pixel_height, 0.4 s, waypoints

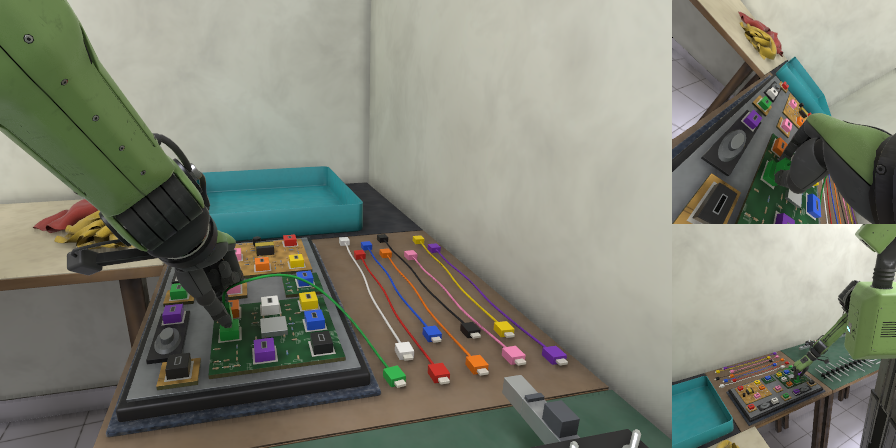R -148 287 504, 24 96 13, -16 -9 98, 4, tips 13 35 124, 15 63 126, 6 45 63, -10 43 56. Base. Camera 359, 0 32 95, 100 1 0

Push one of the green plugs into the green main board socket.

R224317066499505502496t506531485i507466484m500500501r500500500 B500500500
